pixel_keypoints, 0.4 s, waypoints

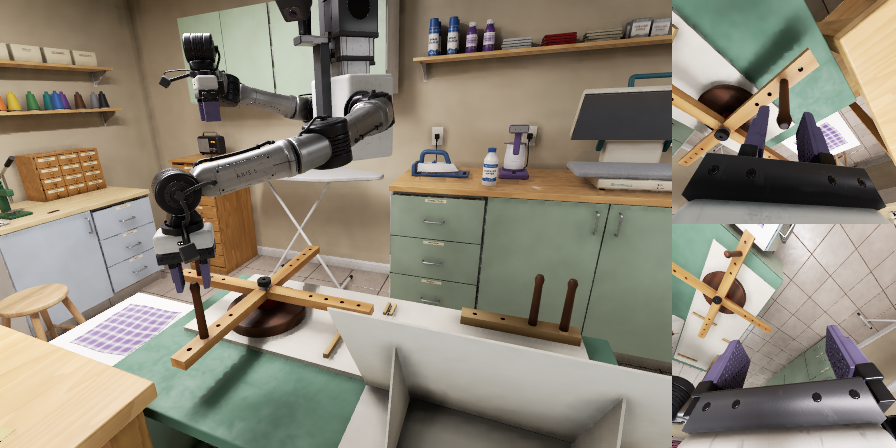R -355 -303 989, 4 94 33, -45 -27 85, 94. L -267 106 658, 4 94 33, -96 13 -24, 36. Base. Camera 520, -4 -94 -33

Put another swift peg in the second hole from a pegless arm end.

R367270500 L342465482 B500500500
